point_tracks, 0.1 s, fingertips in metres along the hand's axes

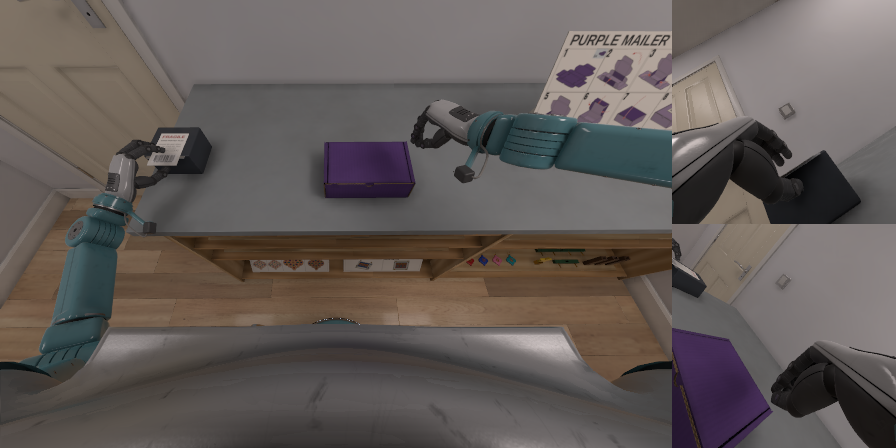R 185 -190 506, -20 8 98, -44 -90 -2, 0, tips 15 40 123, 21 50 125, 5 49 125. L -448 -164 575, 25 -53 81, 0 84 55, 31, tips 15 -24 125, 21 -70 126, 4 -70 126. Base. Head 0 63. Camera 1278, 0 -45 -89
0: (456.0, 107.7, 0.389)
1: (419.1, 142.8, 0.506)
2: (415.3, 134.8, 0.505)
3 thumb: (0.015, 0.040, 0.123)
4 index: (0.021, 0.050, 0.125)
5 middle: (0.005, 0.049, 0.125)
10: (111.1, 175.9, 0.477)
11: (164.7, 168.7, 0.589)
12: (156.1, 148.9, 0.561)
13 thumb: (0.015, -0.024, 0.125)
14 index: (0.021, -0.070, 0.126)
15 middle: (0.004, -0.070, 0.126)
base: (0.000, 0.000, 0.000)
head: (0.000, 1.101)

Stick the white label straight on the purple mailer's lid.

3 thumb: (0.015, 0.043, 0.123)
4 index: (0.021, 0.048, 0.125)
10: (111.1, 176.1, 0.477)
11: (164.6, 168.5, 0.588)
12: (156.3, 149.5, 0.561)
13 thumb: (0.015, -0.026, 0.125)
14 index: (0.021, -0.067, 0.126)
15 middle: (0.004, -0.067, 0.126)
